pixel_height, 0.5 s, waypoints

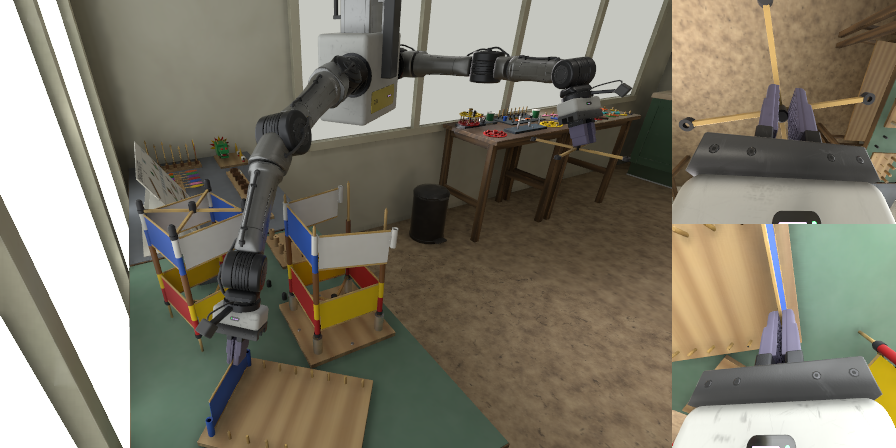R -202 587 527, -14 93 -33, -97 -7 22, 2. L 638 285 953, 18 88 -43, -92 -1 -40, 14. Camera 676, 0 48 87, 100 1 0

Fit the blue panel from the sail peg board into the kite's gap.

R235349101500500500498 L583139391500500500486
